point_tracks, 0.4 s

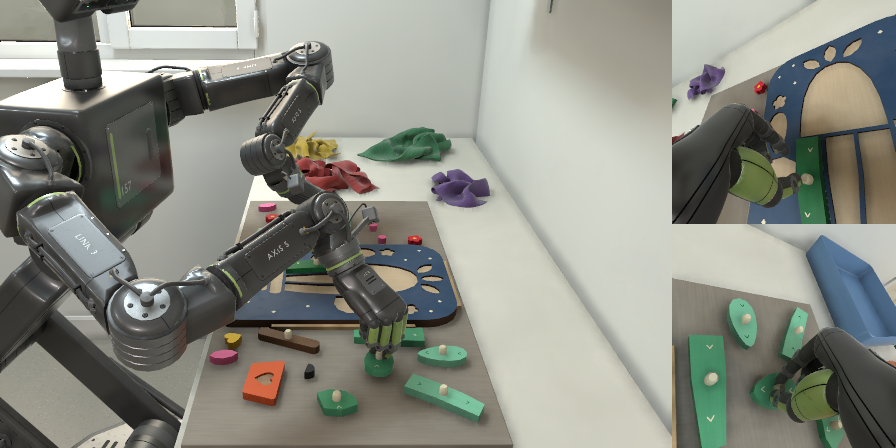R 68 190 970, -1 91 42, 78 27 -56, 0, tips 15 37 125, 16 58 126, 6 44 71, -10 40 63, -21 40 56. L -24 40 1230, 2 91 41, -90 19 -39, 12, tips 15 -27 125, 15 -66 126, 7 -42 71, -10 -40 63, -22 -41 57. Base. Camera 1433, 1 -90 -43
0: (382.5, 279.2, 0.919)
1: (374.1, 345.1, 0.975)
2: (384.9, 350.0, 0.964)
3: (0.015, 0.037, 0.125)
4: (0.016, 0.058, 0.126)
5: (0.006, 0.044, 0.071)
6: (-0.010, 0.040, 0.063)
7: (-0.021, 0.040, 0.056)
10: (321.1, 185.7, 1.181)
11: (315.2, 245.5, 1.224)
12: (330.3, 242.1, 1.236)
13: (0.015, -0.027, 0.125)
14: (0.015, -0.066, 0.126)
15: (0.007, -0.042, 0.071)
16: (-0.010, -0.040, 0.063)
17: (-0.022, -0.041, 0.057)
base: (0.000, 0.000, 0.000)

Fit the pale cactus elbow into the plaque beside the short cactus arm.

0: (382.8, 247.5, 0.932)
1: (373.5, 315.3, 0.986)
2: (386.0, 317.8, 0.980)
3: (0.016, 0.043, 0.123)
4: (0.017, 0.053, 0.124)
5: (0.006, 0.044, 0.067)
6: (-0.010, 0.041, 0.059)
7: (-0.021, 0.040, 0.054)
10: (331.2, 177.8, 1.217)
11: (324.6, 234.5, 1.267)
12: (339.9, 235.0, 1.264)
13: (0.015, -0.028, 0.125)
15: (0.006, -0.043, 0.074)
16: (-0.010, -0.040, 0.066)
17: (-0.021, -0.039, 0.059)
